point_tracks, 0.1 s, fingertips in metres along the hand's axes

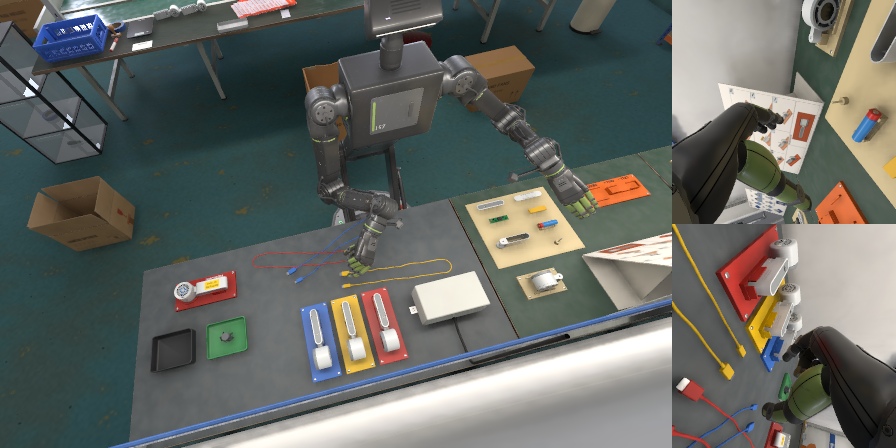R 42 131 1006, -67 46 58, 15 86 -50, 43, tips 15 5 124, 15 83 125, 6 44 75, -10 40 66, -21 39 59. L 758 -76 989, 77 21 60, -14 -86 48, 96, tips 15 12 123, 21 -106 124, 4 -106 125, -13 -107 122, -28 -104 102. Base. Camera 1043, -7 -49 -87
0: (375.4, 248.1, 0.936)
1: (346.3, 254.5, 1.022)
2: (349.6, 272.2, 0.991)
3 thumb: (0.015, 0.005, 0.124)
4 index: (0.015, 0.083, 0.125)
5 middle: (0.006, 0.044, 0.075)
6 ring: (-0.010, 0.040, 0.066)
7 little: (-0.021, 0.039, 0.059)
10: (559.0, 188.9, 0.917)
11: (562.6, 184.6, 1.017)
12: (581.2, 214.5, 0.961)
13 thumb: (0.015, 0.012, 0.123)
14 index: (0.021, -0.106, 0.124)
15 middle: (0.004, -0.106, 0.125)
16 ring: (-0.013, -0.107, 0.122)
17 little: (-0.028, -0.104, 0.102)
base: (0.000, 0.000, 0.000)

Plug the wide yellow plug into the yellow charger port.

0: (375.4, 253.0, 0.966)
1: (348.0, 261.2, 1.049)
2: (350.5, 274.2, 1.025)
3 thumb: (0.015, 0.018, 0.124)
4 index: (0.015, 0.071, 0.125)
7 little: (-0.020, 0.038, 0.060)
10: (558.9, 188.9, 0.917)
11: (562.6, 184.6, 1.017)
12: (581.2, 214.5, 0.960)
